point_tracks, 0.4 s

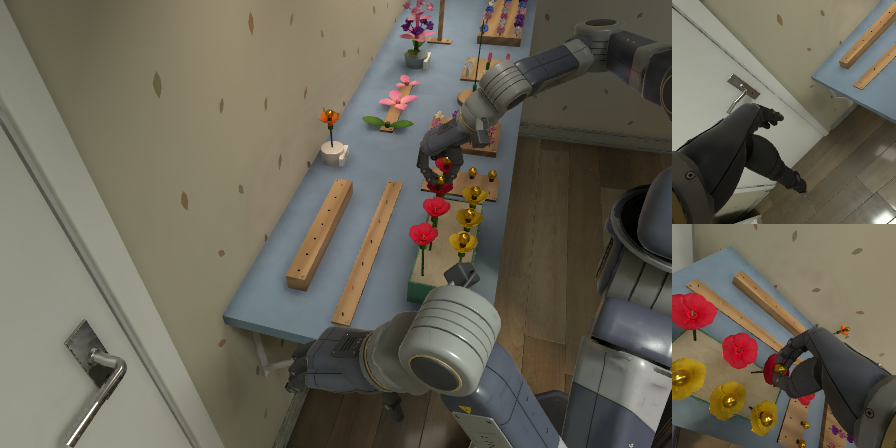R 217 -95 1062, 18 69 70, -93 -10 34, 13, tips 16 33 124, 24 61 125, 6 61 125, -10 43 56, -22 42 51. L 19 197 619, 7 73 68, 84 33 -43, 96, tips 15 12 123, 21 -106 124, 4 -106 125, -13 -107 122, -28 -104 102. Base. Camera 872, -6 -73 -69
0: (438.1, 129.1, 0.978)
1: (448.4, 177.4, 1.056)
2: (432.2, 176.2, 1.068)
3: (0.016, 0.033, 0.124)
4: (0.024, 0.061, 0.125)
5: (0.006, 0.061, 0.125)
6: (-0.010, 0.043, 0.056)
7: (-0.022, 0.042, 0.051)
10: (346.1, 329.0, 0.537)
11: (394.1, 411.4, 0.594)
12: (311.7, 365.7, 0.644)
13: (0.015, 0.012, 0.123)
14: (0.021, -0.106, 0.124)
15: (0.004, -0.106, 0.125)
16: (-0.013, -0.107, 0.122)
17: (-0.028, -0.104, 0.102)
base: (0.000, 0.000, 0.000)

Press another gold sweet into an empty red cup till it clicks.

0: (434.2, 131.3, 0.976)
1: (445.4, 176.8, 1.059)
2: (435.7, 176.5, 1.066)
3: (0.015, 0.038, 0.122)
4: (0.023, 0.059, 0.124)
5: (0.006, 0.057, 0.123)
6: (-0.011, 0.043, 0.055)
7: (-0.021, 0.042, 0.051)
10: (345.5, 329.3, 0.537)
11: (393.6, 411.5, 0.594)
12: (311.3, 365.9, 0.644)
